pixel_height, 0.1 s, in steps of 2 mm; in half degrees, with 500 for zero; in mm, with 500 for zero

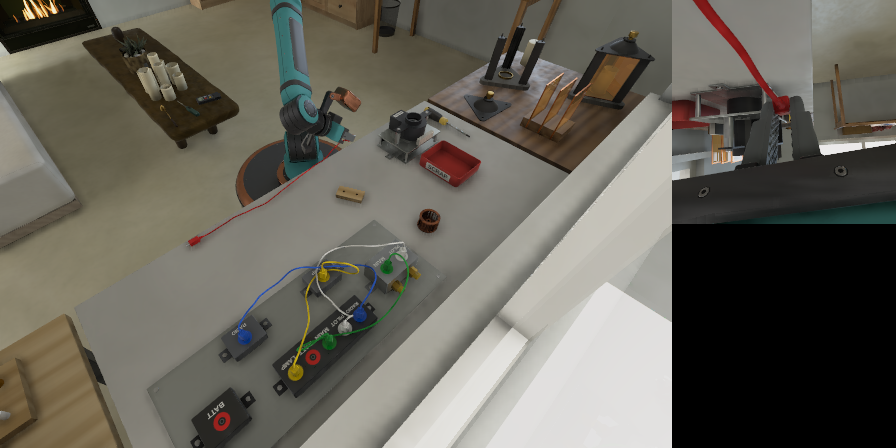R 32 666 895, 63 64 44, -64 11 76, 13. Camera 1533, -1 78 62, 100 1 0

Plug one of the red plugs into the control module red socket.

R348118468482509506487
